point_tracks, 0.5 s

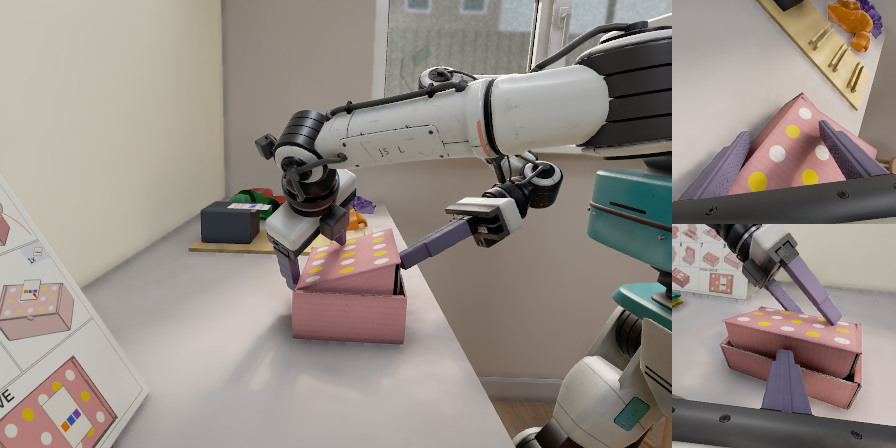R 107 53 693, -87 45 -21, -26 -7 96, 0. L -29 57 715, 1 54 84, 62 -66 42, 97. Camera 277, 3 -98 -21
0: (469.7, 222.2, 0.718)
1: (408.4, 259.0, 0.683)
2: (403.0, 257.1, 0.702)
10: (312.7, 216.5, 0.614)
11: (339.5, 234.2, 0.740)
12: (291.5, 286.0, 0.690)

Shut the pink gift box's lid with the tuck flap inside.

0: (472.0, 204.8, 0.750)
1: (413.1, 238.6, 0.716)
2: (407.7, 236.9, 0.736)
10: (311.7, 228.9, 0.622)
11: (338.3, 248.5, 0.746)
12: (290.0, 298.5, 0.694)
